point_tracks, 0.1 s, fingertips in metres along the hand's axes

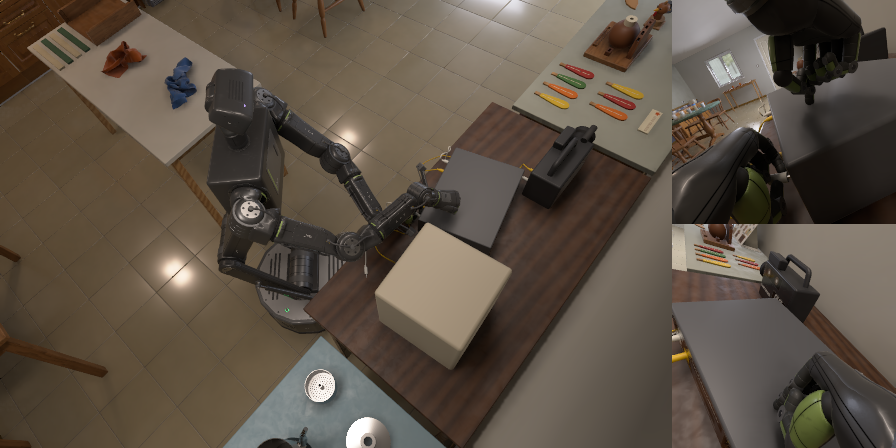R 402 -75 1581, 16 25 96, 99 -11 -13, 0, tips 21 44 80, 18 46 124, 6 44 75, -10 41 66, -22 39 60. L 318 -31 1657, 55 27 79, -40 92 -4, 0, tips 8 -39 104, 19 -56 108, 7 -45 63, -10 -44 55, -22 -42 50. Base. Camera 1501, -14 -48 -87
0: (448.4, 192.1, 1.467)
1: (442.6, 202.8, 1.583)
2: (448.2, 202.1, 1.580)
3 thumb: (0.021, 0.044, 0.080)
4 index: (0.018, 0.046, 0.124)
5 middle: (0.006, 0.044, 0.075)
6 ring: (-0.010, 0.041, 0.066)
7 little: (-0.022, 0.039, 0.060)
10: (405.1, 205.3, 1.562)
11: (417.4, 217.3, 1.656)
12: (419.5, 212.5, 1.657)
13 thumb: (0.008, -0.039, 0.104)
14 index: (0.019, -0.056, 0.108)
15 middle: (0.007, -0.045, 0.063)
16 ring: (-0.010, -0.044, 0.055)
17 little: (-0.022, -0.042, 0.050)
base: (0.000, 0.000, 0.000)

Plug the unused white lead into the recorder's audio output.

0: (447.3, 193.3, 1.479)
1: (440.5, 204.1, 1.595)
2: (446.0, 203.5, 1.593)
4 index: (0.021, 0.032, 0.117)
7 little: (-0.022, 0.038, 0.061)
10: (405.3, 205.3, 1.561)
11: (417.7, 217.5, 1.655)
12: (419.8, 212.7, 1.656)
13 thumb: (0.021, -0.062, 0.087)
14 index: (0.025, -0.030, 0.086)
